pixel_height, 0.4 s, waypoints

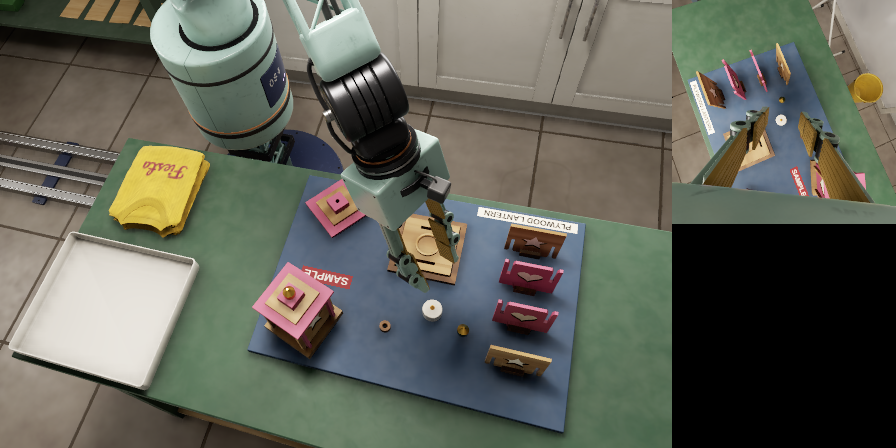R 44 860 383, 24 94 -25, -72 0 -70, 59. Camera 1103, -11 87 47, 99 13 0

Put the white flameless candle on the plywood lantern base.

R430286141
